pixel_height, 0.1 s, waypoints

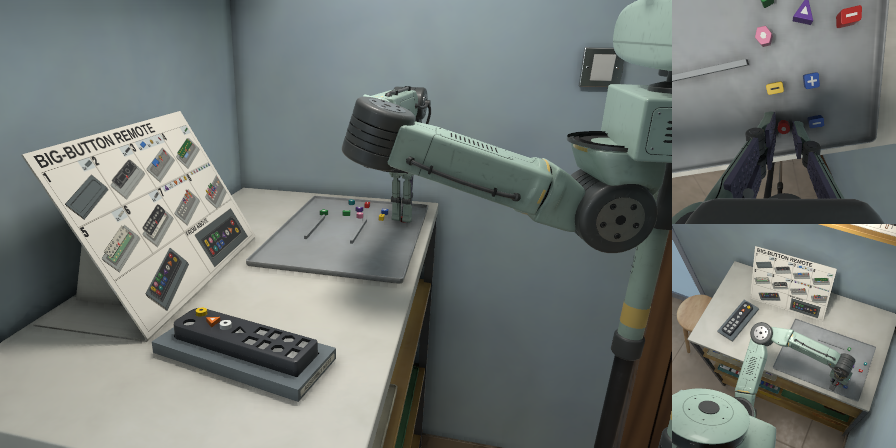R 158 390 1165, 0 100 0, 44 0 90, 21. Camera 419, 0 34 94, 100 0 0

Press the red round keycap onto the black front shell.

R403211028500500500487
